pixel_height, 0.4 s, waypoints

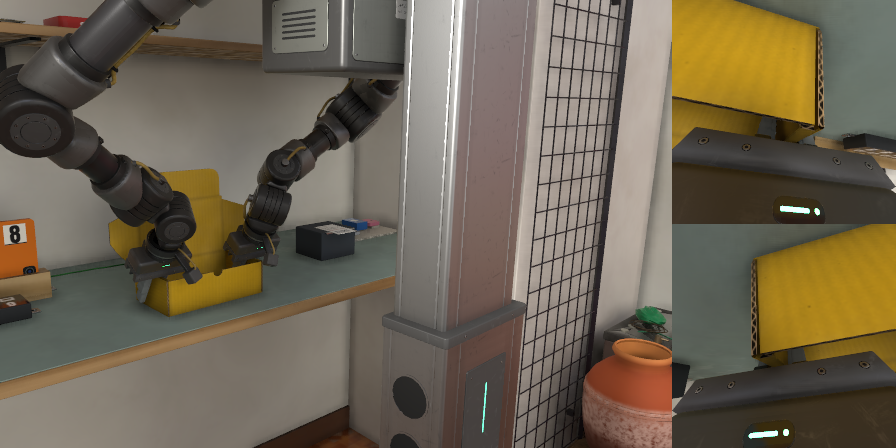R -211 391 1274, -39 83 39, -71 0 -70, 9. L -368 390 1127, -38 84 40, -71 1 -70, 17. Base. Camera 415, 0 21 98, 100 -2 0

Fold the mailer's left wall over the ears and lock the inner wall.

R238274022500500500498 L147291027500500501500 B500500500
